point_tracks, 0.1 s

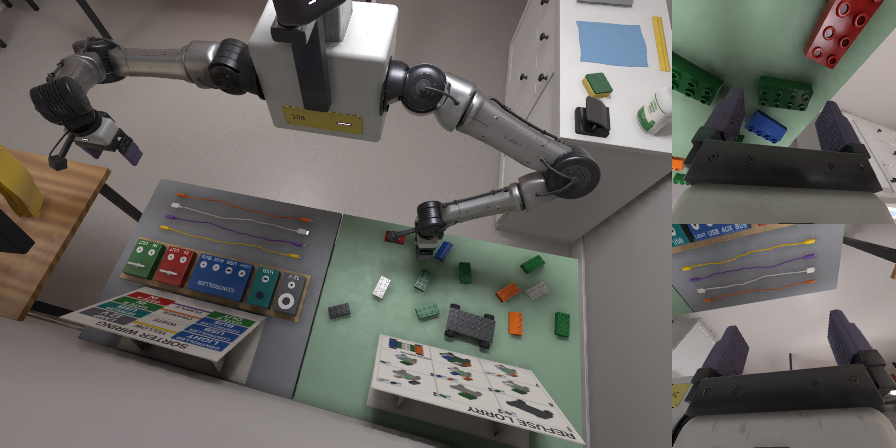R -526 -169 867, 7 42 90, -97 -18 16, 94. L 268 57 1130, 7 42 90, 2 -91 42, 84. Camera 1110, -7 -42 -90
0: (79.7, 117.8, 0.758)
1: (136.0, 156.0, 0.858)
2: (94.3, 148.7, 0.876)
10: (427.3, 225.3, 1.021)
11: (419.6, 226.2, 1.152)
12: (422.4, 257.1, 1.108)

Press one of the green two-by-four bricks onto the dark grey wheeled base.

10: (426.0, 228.7, 1.042)
11: (419.0, 233.9, 1.165)
12: (420.8, 254.5, 1.136)
